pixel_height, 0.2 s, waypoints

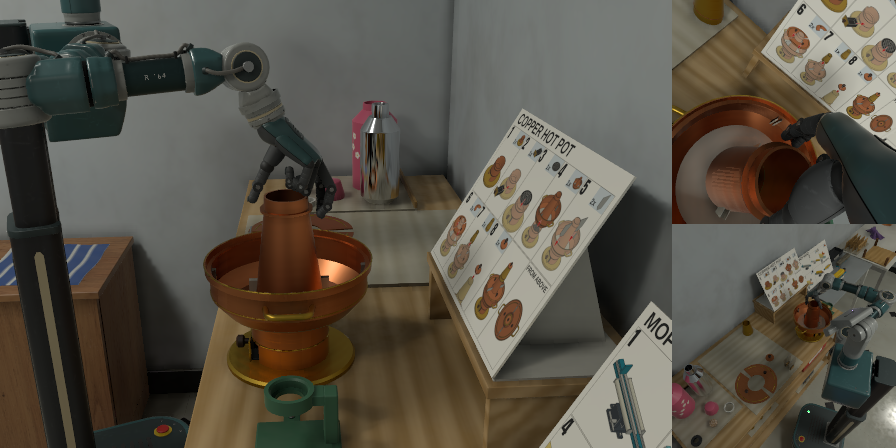R -81 347 1061, -22 98 -3, 97 22 4, 95, tips 15 -8 124, 24 101 125, 6 101 125, -10 40 65, -22 39 58. Base. Camera 623, 0 34 94, 100 1 0

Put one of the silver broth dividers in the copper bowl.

R286188298499500499499t500500500i500500500m500500500r500500500l500500501
